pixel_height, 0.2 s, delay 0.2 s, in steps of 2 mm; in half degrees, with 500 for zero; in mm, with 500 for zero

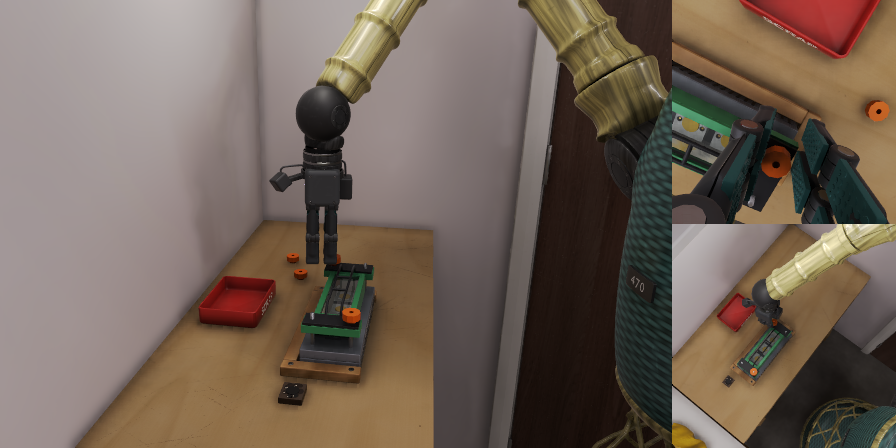R -22 378 928, -1 100 -1, -3 1 100, 26. Camera 1364, 0 34 94, 100 -1 0

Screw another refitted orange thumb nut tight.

R325245493499605499496
